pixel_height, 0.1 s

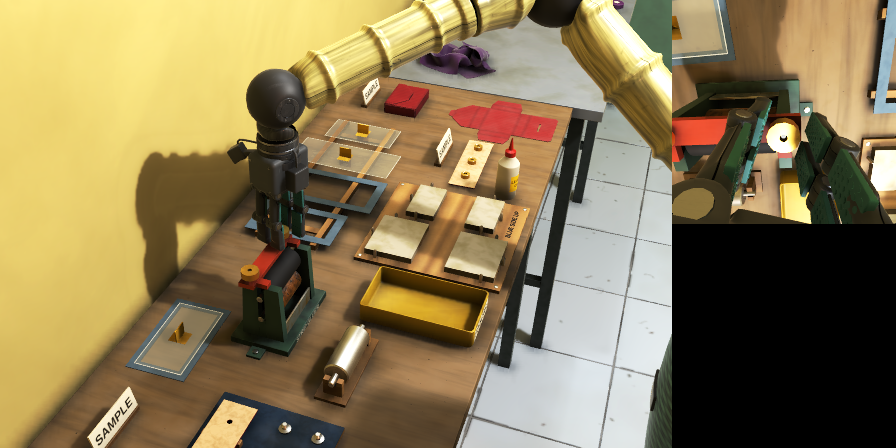R -88 793 1111, 0 100 -1, 65 1 76, 36. Camera 931, 0 58 82, 100 0 0

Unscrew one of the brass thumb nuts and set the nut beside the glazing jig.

R280227139500555500500
